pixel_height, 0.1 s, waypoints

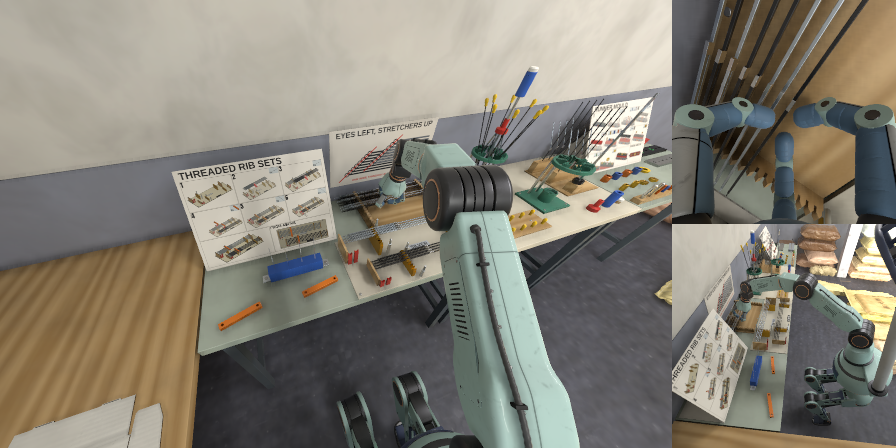R 190 561 685, -10 96 27, 31 29 -91, 20, tips 0 -18 133, 16 9 133, -15 9 132. Base. Head -18 45. Camera 586, 0 71 71, 100 0 0

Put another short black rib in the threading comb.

R383202017501500500499t500501500i501500500m500500500 B499499500 E505500
